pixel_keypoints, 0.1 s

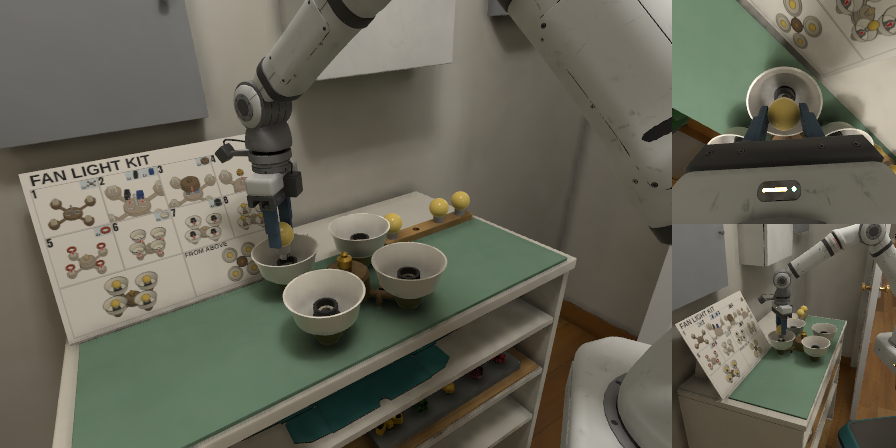R -97 18 679, 6 90 43, 26 -43 86, 43. Base. Camera 429, -7 -90 -43

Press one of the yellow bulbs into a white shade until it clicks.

R436418501438525507450505495 B500500500
